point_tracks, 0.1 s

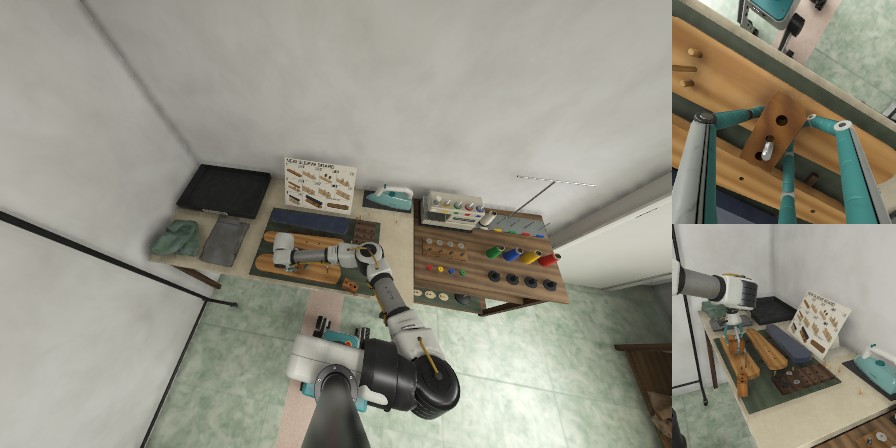R -202 225 1187, 5 50 87, -98 -13 13, 27, tips 0 -35 199, 5 12 195, -3 12 195. Base. Camera 1993, 0 -49 -87
0: (291.9, 257.3, 1.083)
1: (301.2, 266.2, 1.184)
2: (292.7, 264.9, 1.190)
3: (0.000, -0.035, 0.199)
4: (0.005, 0.012, 0.195)
5: (-0.003, 0.012, 0.195)
base: (0.000, 0.000, 0.000)

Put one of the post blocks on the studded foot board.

0: (292.3, 257.7, 1.087)
1: (300.1, 266.3, 1.189)
2: (294.3, 265.4, 1.193)
3: (0.000, -0.004, 0.190)
4: (-0.013, -0.008, 0.185)
5: (0.013, -0.007, 0.185)
